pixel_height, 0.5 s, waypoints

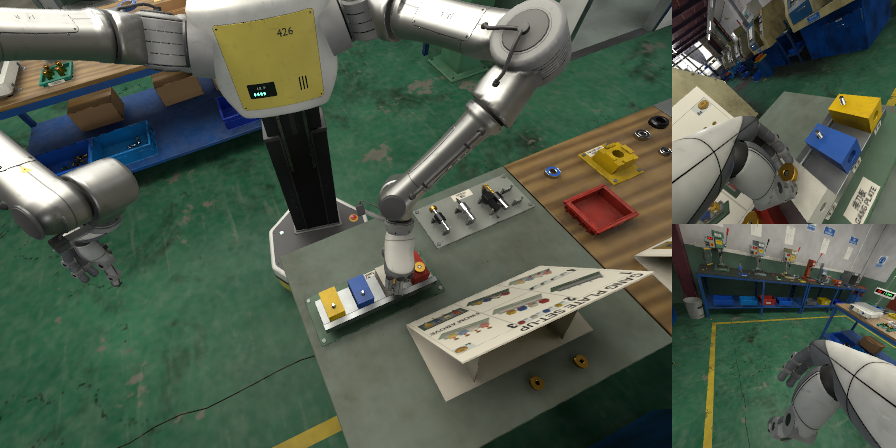R -500 543 257, -6 93 -37, -95 7 32, 51, tips 13 17 134, 26 84 135, 7 84 136, -11 43 71. L 74 774 334, 1 100 0, -1 0 100, 21, tips 15 -31 134, 26 -69 135, 7 -68 135, -11 -47 60. Base. Camera 880, -7 84 54, 100 9 0

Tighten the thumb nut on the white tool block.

R099276337500500500499t500500500i500501500m500500500r500500499 L391277109499505501504t500503500i500498500m500499500r500500500 B500500500
